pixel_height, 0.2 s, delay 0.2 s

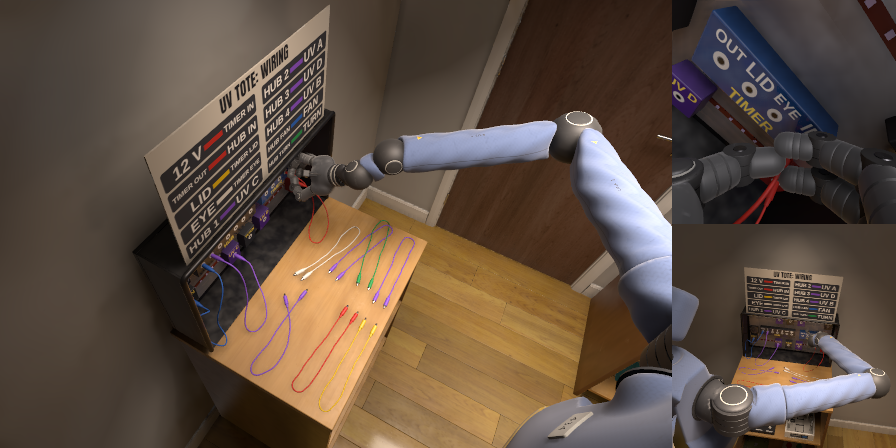R -65 944 896, -68 56 48, 4 -62 79, 0, tips 0 -10 158, 15 1 158, -15 7 159. Base. Camera 1132, 5 79 61, 100 -7 0

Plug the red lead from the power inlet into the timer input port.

R290174189500500501500t500511494i500497498m500493497
